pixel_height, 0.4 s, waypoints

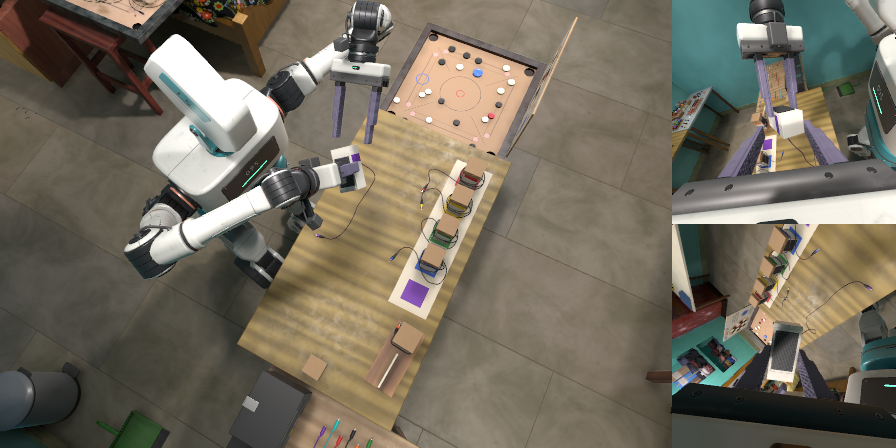R -49 979 467, 42 75 50, -88 47 4, 48. L -27 950 542, -16 61 -78, -89 25 37, 73. Base. Camera 1416, -7 95 32, 100 7 0

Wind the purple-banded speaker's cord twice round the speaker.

R342169438519534522490 L350141456500500500500 B500500500
